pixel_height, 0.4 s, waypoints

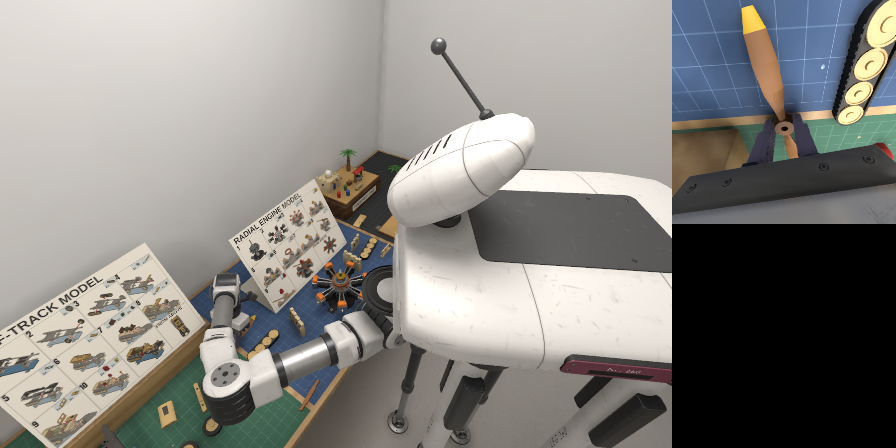R -358 949 554, -11 97 -23, 90 0 -44, 25. Base. Camera 965, -2 65 76, 100 3 0

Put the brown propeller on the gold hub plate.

R230332058500500500494 B500500500
